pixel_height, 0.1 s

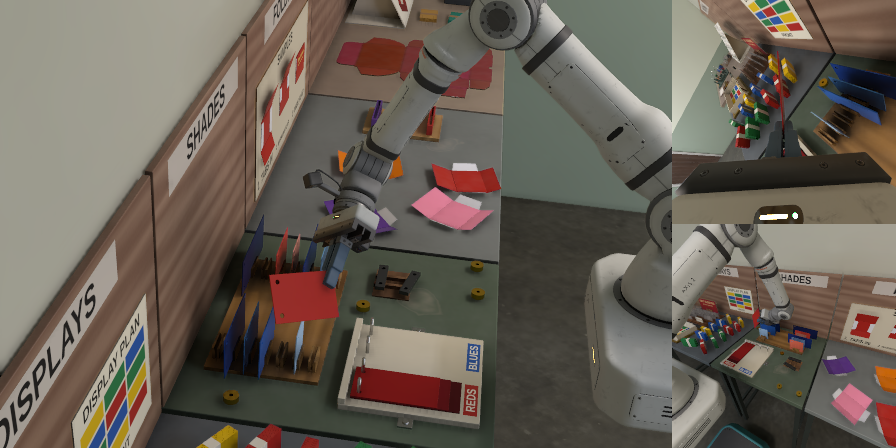R 35 896 1335, -27 52 -81, -56 60 57, 2. Base. Camera 1067, 3 51 86, 100 -5 0

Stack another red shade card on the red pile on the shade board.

R348291160488511490498 B500500500
